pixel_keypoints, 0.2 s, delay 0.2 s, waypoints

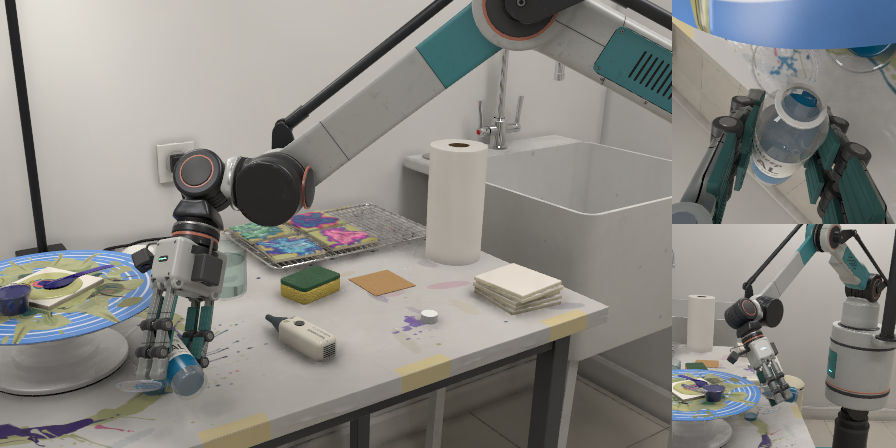R -208 179 922, -12 94 -31, 63 32 71, 40. Camera 534, 0 -95 -32

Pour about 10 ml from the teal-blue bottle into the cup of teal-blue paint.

R353575501317705503353717499
